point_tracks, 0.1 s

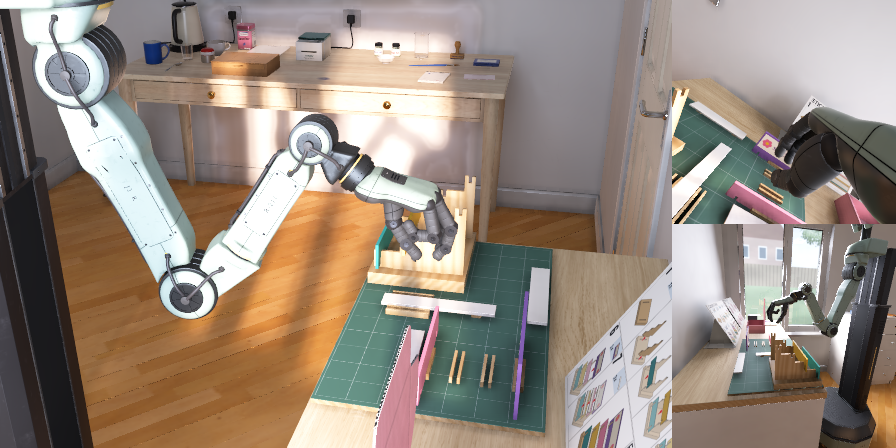R 150 41 1345, 29 89 36, 92 -16 -34, 19, tips 19 37 149, 30 75 150, 8 75 150, -13 48 80. Base. Camera 793, -2 -91 -42
0: (406.9, 182.0, 1.302)
1: (414.2, 249.5, 1.352)
2: (437.1, 245.9, 1.339)
3: (0.019, 0.037, 0.149)
4: (0.030, 0.075, 0.150)
5: (0.008, 0.075, 0.150)
6: (-0.013, 0.048, 0.080)
base: (0.000, 0.000, 0.000)

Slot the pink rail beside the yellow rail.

0: (405.5, 195.7, 1.270)
1: (415.6, 265.4, 1.315)
2: (439.2, 260.9, 1.301)
